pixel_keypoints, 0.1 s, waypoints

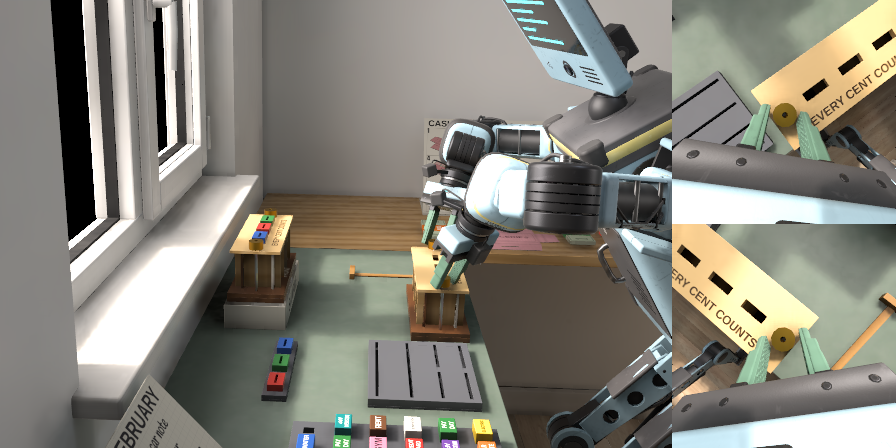R 214 37 1724, -31 95 -8, -76 -20 62, 38. L 203 102 1497, -31 76 58, 77 -16 62, 35. Base. Camera 634, 2 -96 -28

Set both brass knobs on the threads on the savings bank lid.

R615446499611529498586519501 L634508500619576502596586499 B500499500
